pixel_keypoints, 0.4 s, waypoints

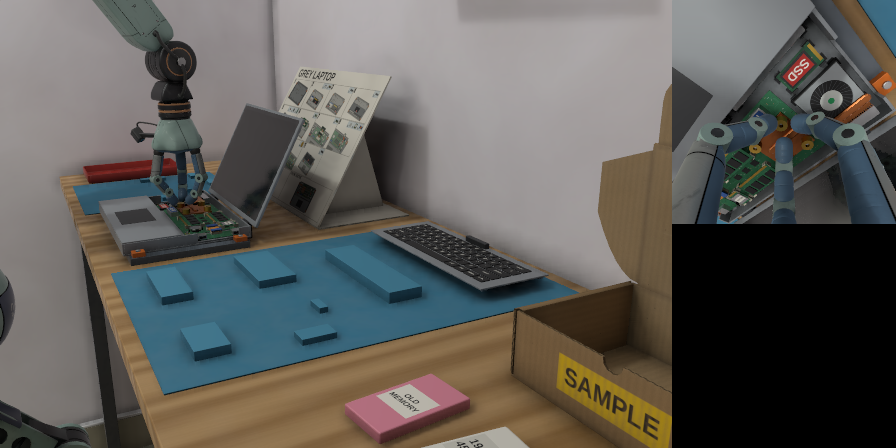R -295 -53 1270, 2 96 27, 79 -18 59, 17, tips 0 -16 147, 14 8 146, -15 9 147. Base. Camera 345, -2 -96 -28

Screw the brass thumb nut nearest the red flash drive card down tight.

R340364500343462493347453508t500500500i500500500m501500500 B500500500
